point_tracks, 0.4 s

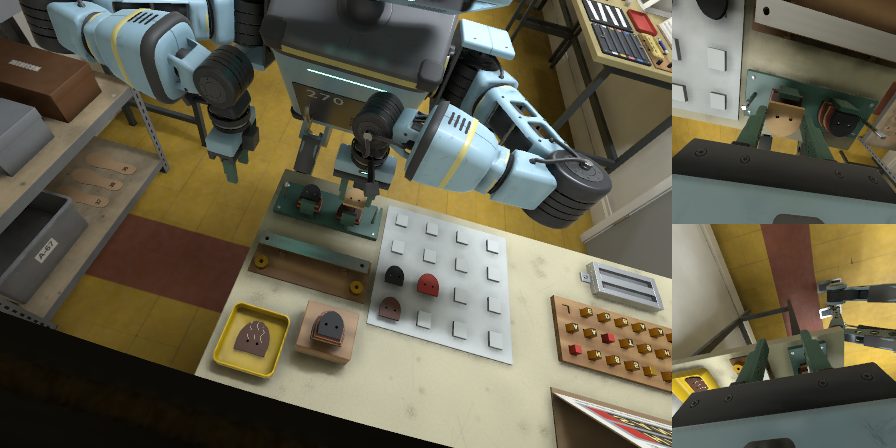R -202 -116 683, -15 52 84, 23 -81 55, 46. L 43 -58 718, -13 54 83, -96 -26 2, 48. Base. Camera 650, 15 -53 -84
0: (230.2, 120.9, 0.582)
1: (230.4, 178.2, 0.665)
2: (242.9, 155.5, 0.701)
10: (366.4, 157.3, 0.618)
11: (339.8, 192.1, 0.718)
12: (370.0, 200.3, 0.717)
base: (0.000, 0.000, 0.000)

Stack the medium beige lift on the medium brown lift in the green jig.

0: (230.3, 120.8, 0.582)
1: (230.5, 178.2, 0.665)
2: (243.1, 155.4, 0.701)
10: (364.3, 160.7, 0.628)
11: (340.0, 194.8, 0.729)
12: (366.2, 202.0, 0.728)
